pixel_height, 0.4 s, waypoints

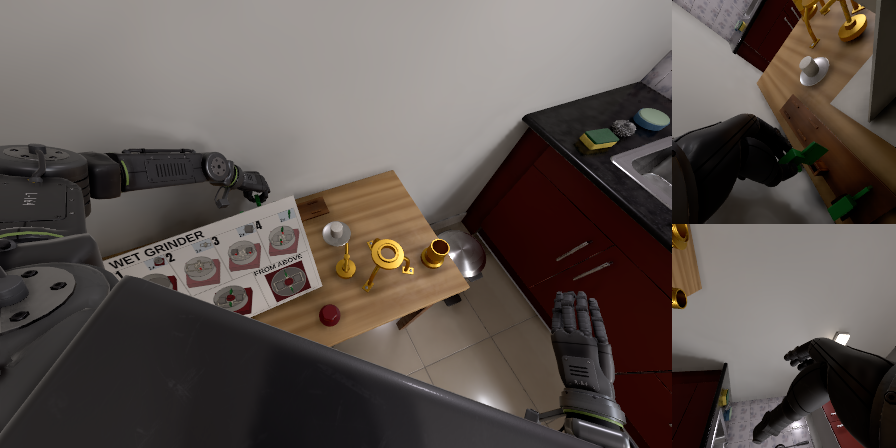R 400 476 90, 69 40 61, -38 -51 77, 81, tips 13 -10 103, 18 89 104, 3 90 105, -11 90 102, -24 88 86. L -236 656 482, -18 98 11, -92 -13 -38, 7, tips 13 -30 104, 20 -50 106, 5 -50 105, -8 -33 50, -18 -33 45. Base. Head 19 59. Camera 780, 0 86 51, 100 0 0

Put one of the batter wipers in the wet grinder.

R573323304t500500500i500500500r500500500 L248178248516504486493t502482493i498511496m500508496r500499499l500499499 B500500500 E500499
